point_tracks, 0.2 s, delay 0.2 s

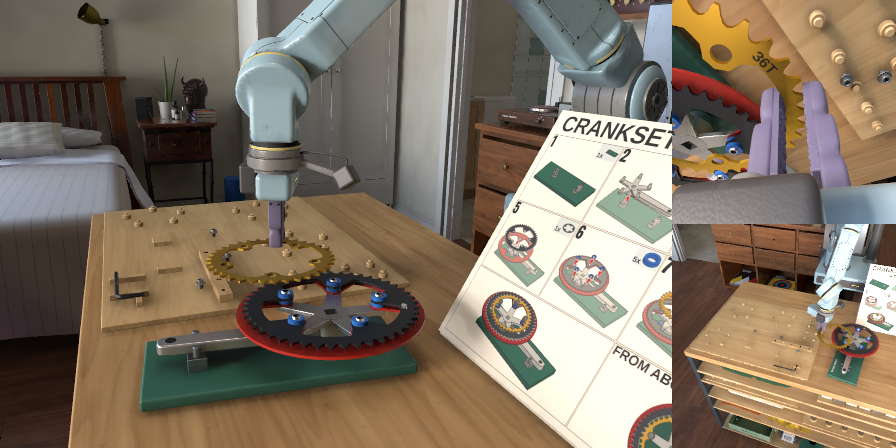R -76 16 728, -2 95 30, 3 -30 95, 12. Base. Camera 1156, 1 -96 -29
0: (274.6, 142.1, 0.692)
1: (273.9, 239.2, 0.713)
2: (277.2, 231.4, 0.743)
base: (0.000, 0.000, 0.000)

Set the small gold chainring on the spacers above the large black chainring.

0: (304.6, 155.6, 0.639)
1: (306.2, 258.3, 0.665)
2: (301.4, 252.6, 0.683)
